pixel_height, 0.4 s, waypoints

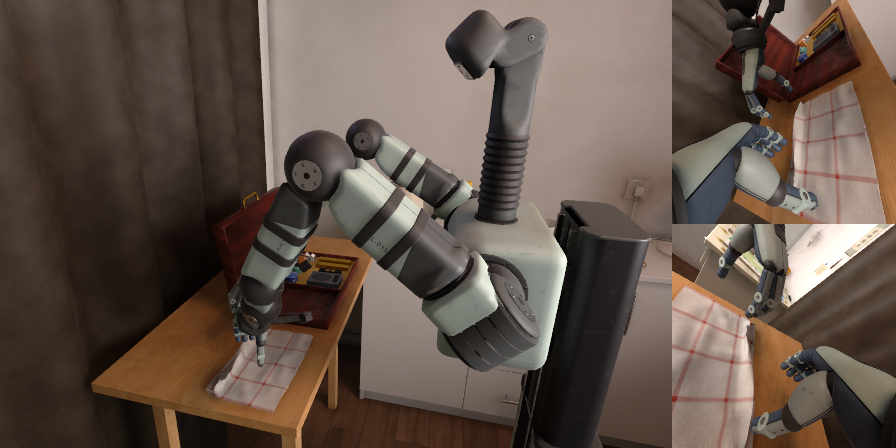R -194 540 881, -8 100 -3, -80 -8 -59, 67, tips 12 -1 104, 18 79 106, 3 79 106, -11 80 102. L -163 540 730, -4 100 7, 45 9 -89, 68, tips 12 1 105, 18 -79 105, 3 -80 105, -11 -80 103. Base. Camera 637, 0 34 94, 100 -1 0

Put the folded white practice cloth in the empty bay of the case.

R250305115503468488501t500500500i500500500m500500500r500500500 L273338114491537489499t500500500i500500500m500501500r500501500 B500500500
